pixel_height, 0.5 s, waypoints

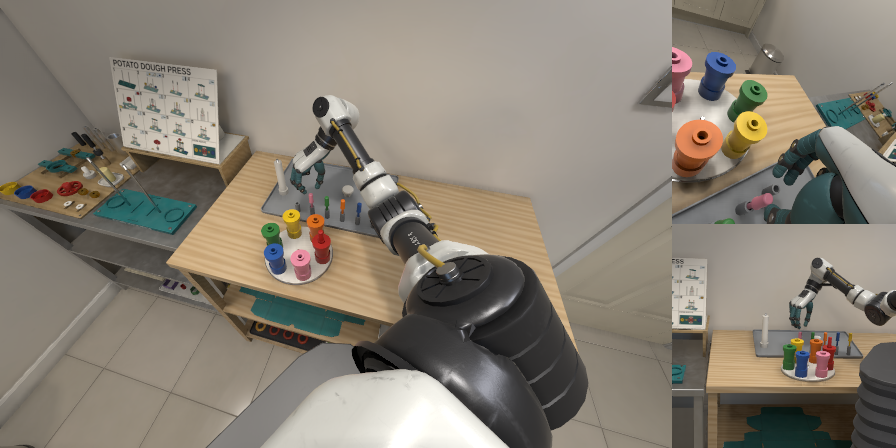R -74 516 572, 0 100 -1, -94 0 -34, 27, tips 15 26 124, 24 67 125, 6 68 125, -10 40 66, -21 39 59. Base. Head -44 50. Camera 648, 1 77 64, 100 -1 0

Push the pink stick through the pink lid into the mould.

R309186127501502500499t500500500i500500500r500500500l499500500 B500500500
